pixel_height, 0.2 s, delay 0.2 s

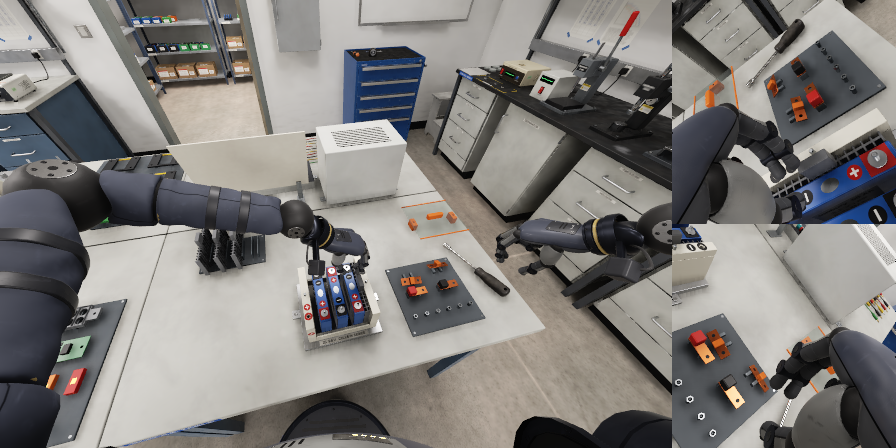R 381 434 282, 0 100 0, -62 -1 79, 27, tips 15 26 124, 24 68 125, 6 68 125, -10 40 66, -21 39 60. L 35 518 318, 4 100 -2, -97 4 -26, 18, tips 15 -30 124, 24 -64 125, 7 -63 125, -10 -41 62, -22 -40 56. Base. Camera 676, 0 74 67, 100 0 0

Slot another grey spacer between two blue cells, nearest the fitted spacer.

R513262243500500500501t500499500r500500500l500500500 L311253163501501500499t500500500i500501500m500500500r500500502l501501503 B500500500
